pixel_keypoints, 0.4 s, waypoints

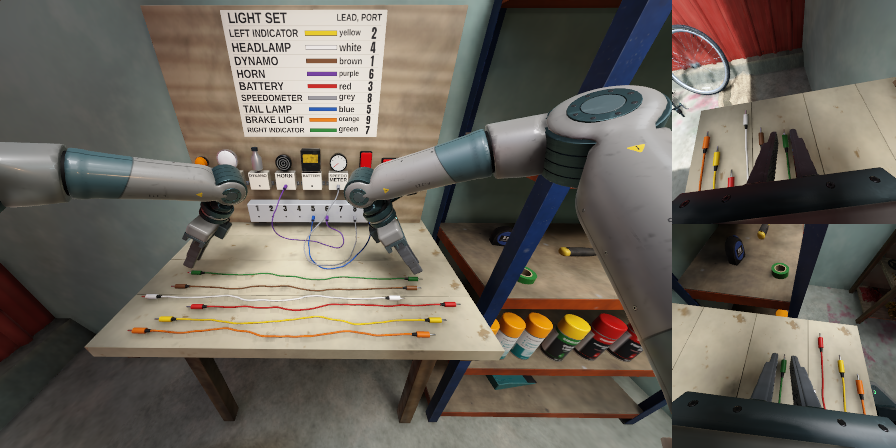R 206 106 588, 57 72 40, -4 51 -86, 22. L -386 94 606, -57 70 44, 3 -51 86, 22. Base. Camera 448, 0 -86 -51

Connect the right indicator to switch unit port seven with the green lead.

R552530535572568529575584531 L379524534369559530360575532 B500500500
